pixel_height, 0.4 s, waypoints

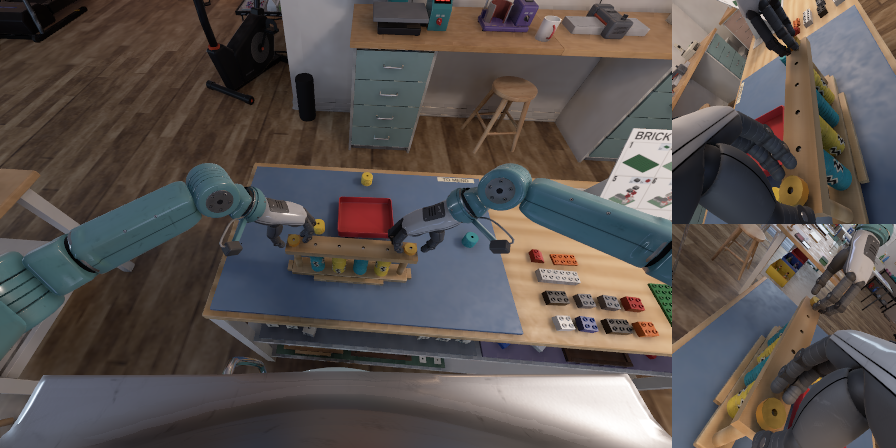R 168 528 296, 1 100 0, -99 1 13, 38, tips 15 20 124, 24 73 125, 6 73 125. L -97 528 315, -2 100 0, -92 -2 -38, 37, tips 15 -21 125, 24 -73 125, 6 -73 125. Base. Head 0 56. Camera 693, 0 83 56, 100 0 0

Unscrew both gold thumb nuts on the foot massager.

R411246165500595500501t500500500i500500500m500500500 L292238166499596498499t500500500i500499500m500499500 B500500500 E500500
